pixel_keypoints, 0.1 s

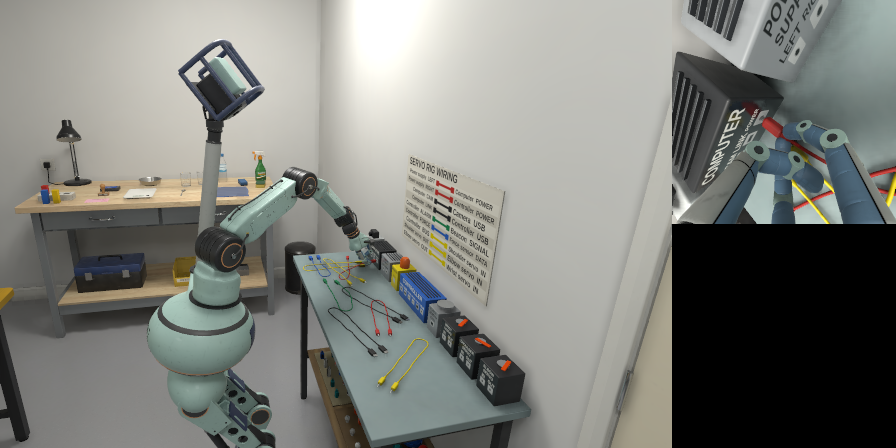R 150 166 1900, 47 79 40, -85 53 -5, 15, tips 0 28 101, 8 3 144, -8 3 144. Base. Camera 795, 3 -95 -32

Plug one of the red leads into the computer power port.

R521522501537548501529556501t500500500i481496488m519495488 B500500500
